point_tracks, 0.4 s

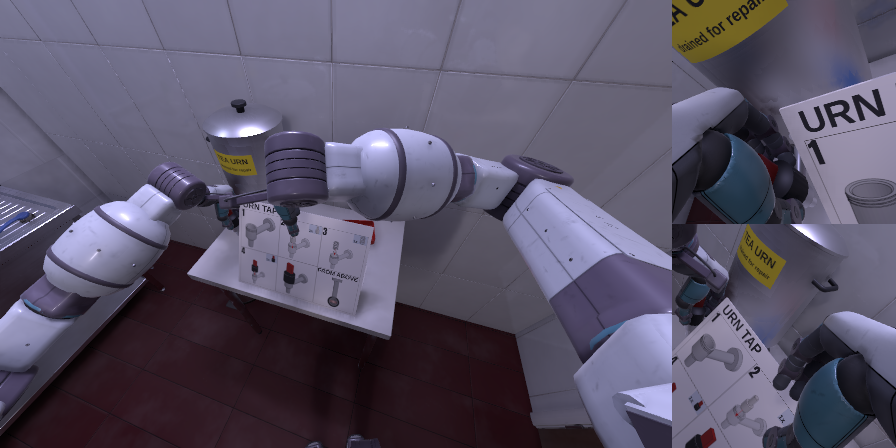R -105 -10 536, -3 64 77, -22 -75 62, 41, tips 21 27 153, 33 89 155, 9 88 154. L -347 -16 742, -2 69 73, 11 72 -68, 33, tips 22 -31 153, 34 -84 154, 9 -84 154. Base. Camera 721, 0 -68 -74
0: (283.8, 179.0, 0.444)
1: (292.5, 228.4, 0.517)
2: (289.9, 209.5, 0.555)
3: (0.021, 0.027, 0.153)
4: (0.033, 0.089, 0.155)
5: (0.009, 0.088, 0.154)
10: (217.1, 189.1, 0.655)
11: (228.5, 223.8, 0.724)
12: (231.8, 212.5, 0.760)
13: (0.022, -0.031, 0.153)
14: (0.034, -0.084, 0.154)
15: (0.009, -0.084, 0.154)
base: (0.000, 0.000, 0.000)

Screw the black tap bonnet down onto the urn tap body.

0: (283.8, 179.0, 0.444)
1: (292.6, 228.4, 0.518)
2: (289.9, 209.4, 0.555)
5: (0.009, 0.088, 0.155)
10: (216.2, 189.3, 0.655)
11: (225.2, 221.4, 0.732)
12: (234.6, 214.8, 0.753)
13: (0.023, -0.050, 0.148)
14: (0.033, -0.075, 0.152)
15: (0.009, -0.073, 0.151)
